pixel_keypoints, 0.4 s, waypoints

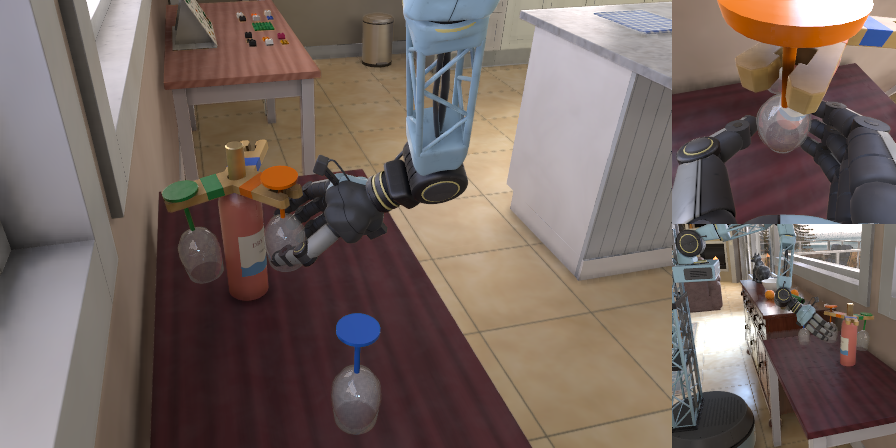R -75 23 965, -78 38 49, 18 -62 76, 66, tips 0 -47 176, 30 37 178, 0 43 178, -30 36 178. Camera 695, 0 -84 -54

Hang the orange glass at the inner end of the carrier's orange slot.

R508492523448553528457512515t500509499i500497499m500492499r500497499
